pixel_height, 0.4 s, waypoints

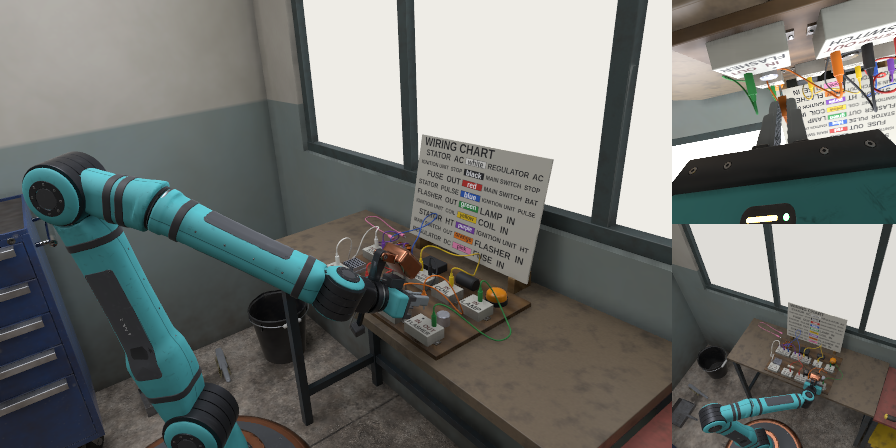R 128 566 885, 75 44 49, -55 0 84, 9. Base. Camera 658, -4 39 92, 100 10 0

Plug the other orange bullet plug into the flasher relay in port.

R418308068503500496491
